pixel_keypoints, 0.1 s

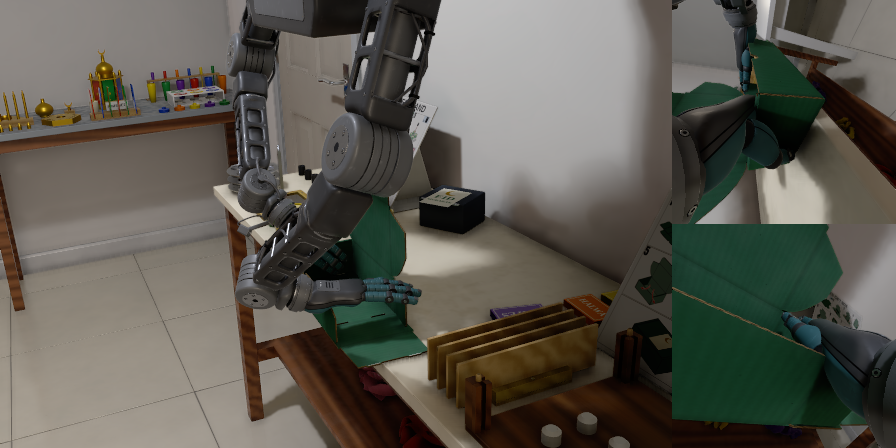R 60 182 1302, 53 74 41, 85 -51 -17, 29, tips 56 104 74, 27 143 97, 5 153 102, -17 145 98. L -7 88 1502, 67 58 47, -35 -31 88, 7, tips 16 -34 124, 20 -56 124, 5 -57 124, -13 -57 121. Base. Camera 1427, -5 -94 -35

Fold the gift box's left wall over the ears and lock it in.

R499584502525663501541649504t500499500i498484515m500500500r500499500 L457507500492555504498565497t501511499i500491500m500490500r500491500 B500500500
